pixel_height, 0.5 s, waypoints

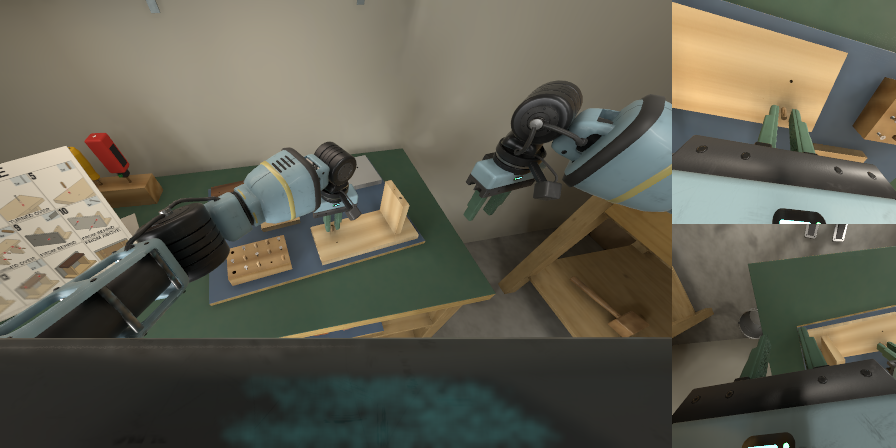R 300 382 356, -1 100 0, -95 -1 -32, 40. L -10 529 439, -3 100 2, -95 -3 -32, 16. Base. Head 0 50. Camera 584, 0 77 64, 100 0 0

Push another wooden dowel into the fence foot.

R479210202 L331221069500500500500
